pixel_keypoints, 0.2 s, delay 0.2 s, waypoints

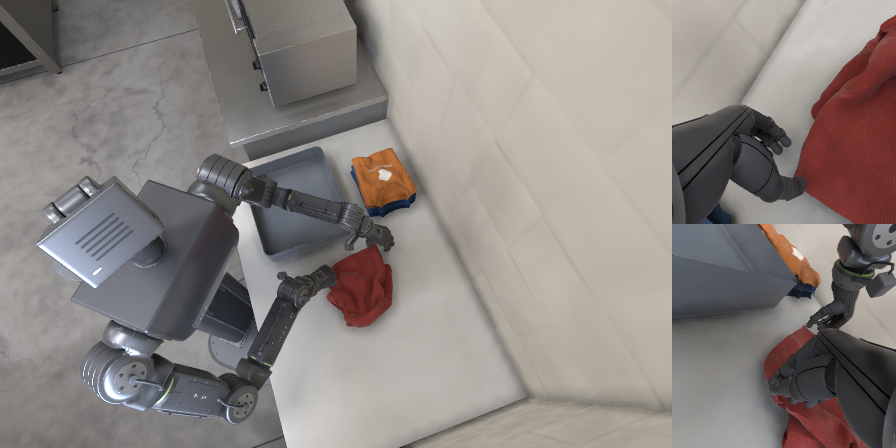R -36 176 1204, 12 34 93, 72 -68 16, 0, tips 13 36 105, 19 41 105, 5 42 105, -10 38 103, -23 40 92. L 141 77 1244, 3 40 92, -98 -15 9, 37, tips 12 -15 104, 18 -64 106, 3 -64 105, -11 -64 103, -23 -66 91. Base. Camera 1208, -5 -40 -92

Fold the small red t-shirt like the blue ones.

R482567500t502525488i497486493m499493497l500500500 L544517516533534514547538515t500500500i500501501m500500500r500500500l500500500 B500500500
